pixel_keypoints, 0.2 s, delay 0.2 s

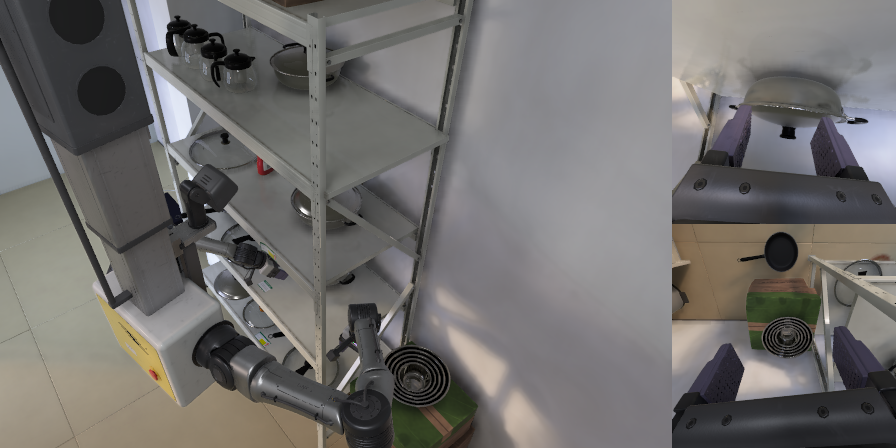R 68 373 1386, -1 75 66, -76 -43 48, 94. L -209 174 1893, 69 35 63, -32 -63 71, 64. Base. Camera 1484, 1 -75 -66

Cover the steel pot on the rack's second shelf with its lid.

done
